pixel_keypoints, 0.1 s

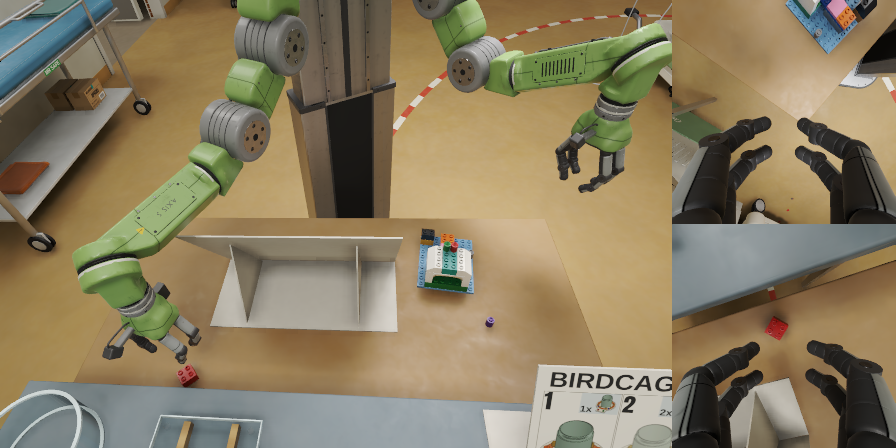R -317 232 774, 7 68 73, -94 -20 28, 52, tips 19 -34 146, 18 33 146, -18 33 147, -18 -33 146. L 501 -97 823, 7 68 73, -51 -60 61, 28, tips 18 22 147, 18 -22 147, -18 -21 146, -18 21 146. Base. Camera 802, -7 -68 -73

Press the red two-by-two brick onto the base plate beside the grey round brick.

R318643511356706499330673519t500495500i500506500m500506500r500494500 L770336527735400526758420523t500500500i500500500m500500500r500500500 B500500500
